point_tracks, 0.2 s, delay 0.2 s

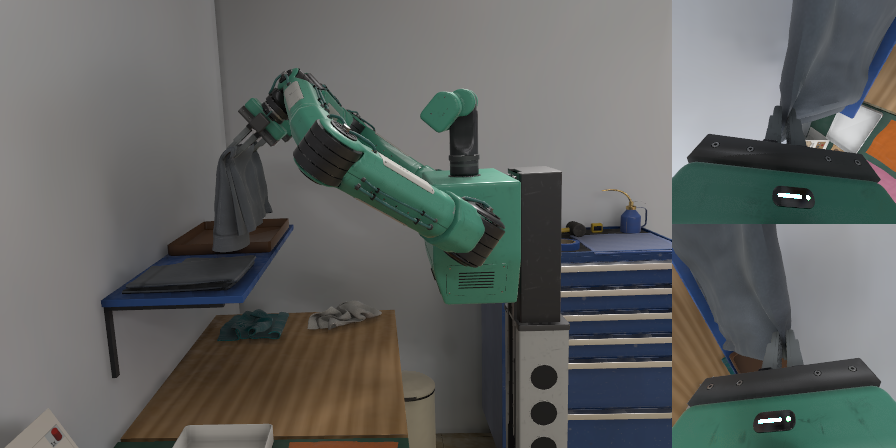R -223 -209 1640, -73 66 17, -68 -72 -9, 8. L -240 -174 1448, -73 66 17, 68 73 9, 8. Base. Camera 753, -5 -98 -18
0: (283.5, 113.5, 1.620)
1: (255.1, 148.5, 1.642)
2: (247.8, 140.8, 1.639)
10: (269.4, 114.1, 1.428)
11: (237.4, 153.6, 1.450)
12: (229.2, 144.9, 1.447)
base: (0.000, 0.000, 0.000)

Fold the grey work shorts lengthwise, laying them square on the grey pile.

0: (263.7, 116.3, 1.619)
1: (235.2, 150.9, 1.640)
2: (228.6, 143.9, 1.638)
10: (246.7, 117.1, 1.427)
11: (214.2, 155.8, 1.449)
12: (207.2, 148.2, 1.446)
base: (0.000, 0.000, 0.001)
